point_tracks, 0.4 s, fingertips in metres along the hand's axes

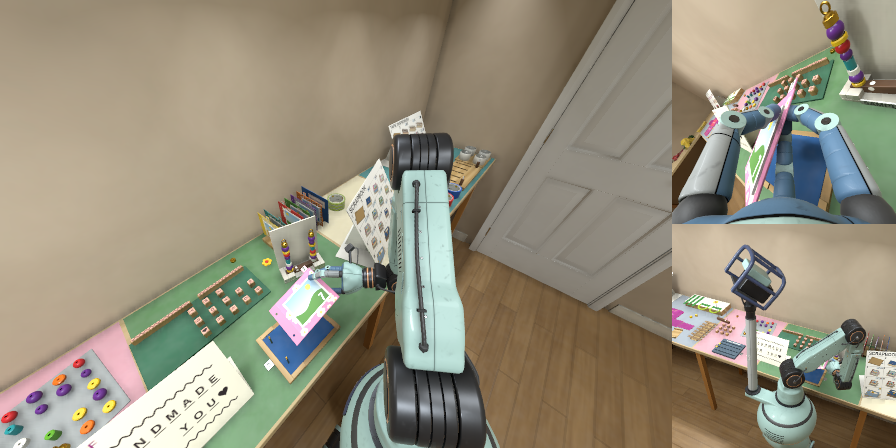R -68 166 679, -99 5 16, 16 50 85, 1, tips 0 -12 146, 7 3 146, -4 4 146. Base. Camera 741, 0 -74 -67
0: (352.1, 277.0, 0.660)
1: (311.8, 276.6, 0.670)
2: (313.5, 278.6, 0.688)
3 thumb: (0.000, -0.012, 0.146)
4 index: (0.007, 0.003, 0.146)
5 middle: (-0.004, 0.004, 0.146)
base: (0.000, 0.000, 0.000)

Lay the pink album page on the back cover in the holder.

0: (352.1, 284.1, 0.673)
1: (312.3, 284.4, 0.681)
2: (314.4, 286.8, 0.702)
3 thumb: (0.000, 0.002, 0.138)
4 index: (-0.011, -0.007, 0.134)
5 middle: (0.014, -0.008, 0.133)
